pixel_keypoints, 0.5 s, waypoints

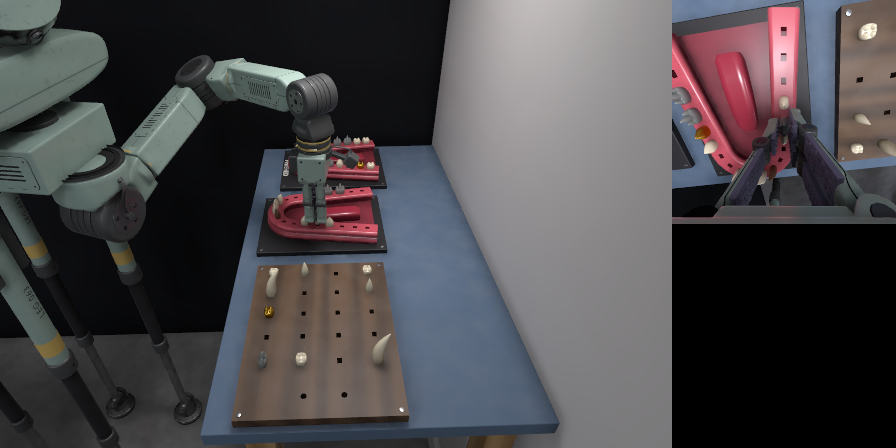R -41 -25 911, 1 80 60, -12 59 -80, 12. Camera 584, -1 -80 -59

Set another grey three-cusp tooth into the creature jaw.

R478409506481481500480489511
